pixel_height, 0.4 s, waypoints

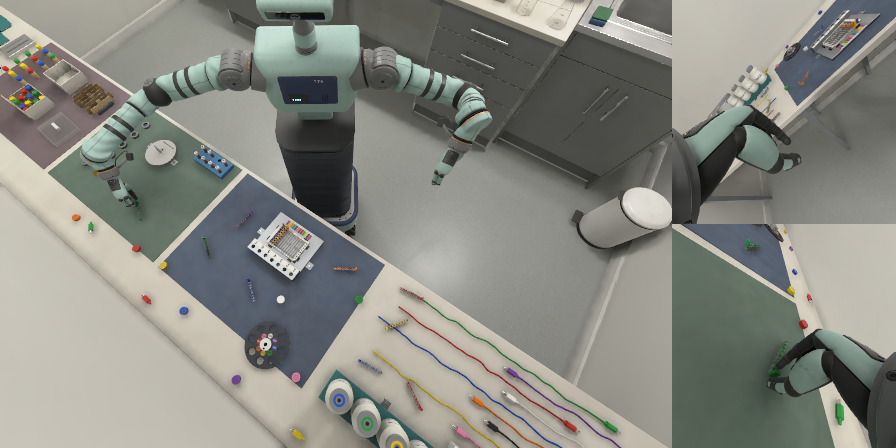R -770 984 507, 0 100 0, 28 0 -96, 8, tips 13 25 105, 13 54 106, 5 36 62. L 296 818 489, 0 100 0, 49 0 87, 8, tips 13 -24 105, 13 -54 105, 6 -36 62. Base. Camera 1012, -2 92 38, 100 2 0

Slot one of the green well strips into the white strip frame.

R134200027500500500494t500506500i500493500m500500500 L435178193500500500501t500501500i500499500m500500500 B500500500
